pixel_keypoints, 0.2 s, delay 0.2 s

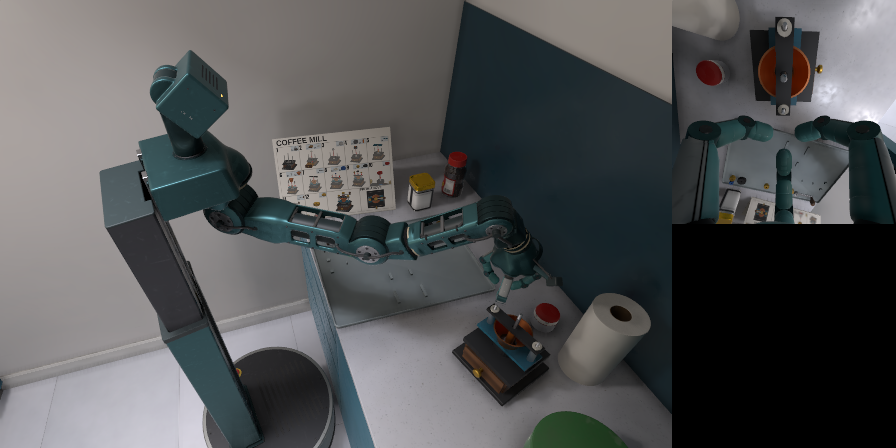R 381 149 916, 4 73 68, -100 7 -1, 28, tips 0 -22 136, 19 11 136, -19 11 136. Base. Camera 991, -4 -73 -68

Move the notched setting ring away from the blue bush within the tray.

R678543499678593500650597499t500486511i513508512m486508512 B500500500
